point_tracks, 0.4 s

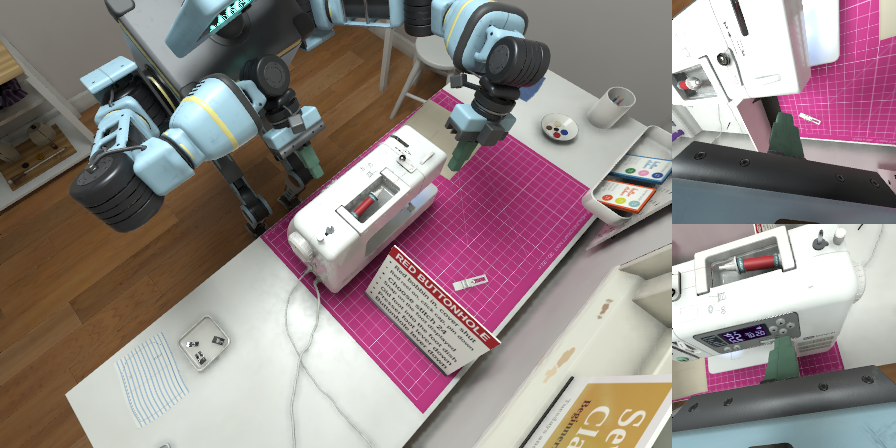R -42 -111 741, 41 72 55, -73 62 -27, 0. L 243 -122 710, -22 65 72, 92 -9 37, 0. Base. Camera 896, -3 -42 -91
0: (287.6, 120.3, 0.674)
1: (318.8, 167.7, 0.743)
2: (311.7, 173.2, 0.738)
10: (486.2, 110.5, 0.623)
11: (458.5, 162.8, 0.713)
12: (450.6, 163.1, 0.706)
base: (0.000, 0.000, 0.000)

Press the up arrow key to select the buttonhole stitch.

0: (288.4, 121.2, 0.674)
1: (319.9, 168.2, 0.743)
2: (312.0, 174.4, 0.737)
10: (487.0, 110.2, 0.624)
11: (459.1, 162.4, 0.714)
12: (451.1, 162.8, 0.706)
